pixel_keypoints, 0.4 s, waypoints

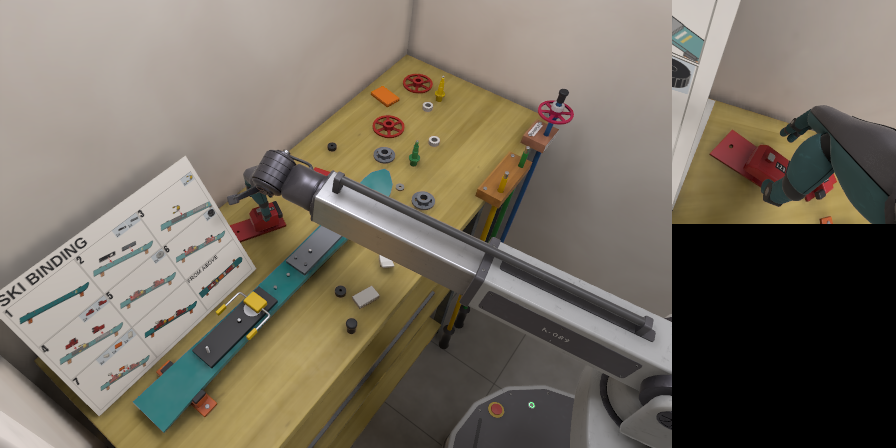R -175 -48 1224, 0 62 79, -41 -72 56, 68, tips 15 6 122, 24 89 123, 7 89 123, -8 31 78, -18 32 70. Base. Camera 1019, 0 -61 -79

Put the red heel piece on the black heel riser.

R418422514430493515419458510t500505500i500495500m500494500r500500499l500500500 B500500500
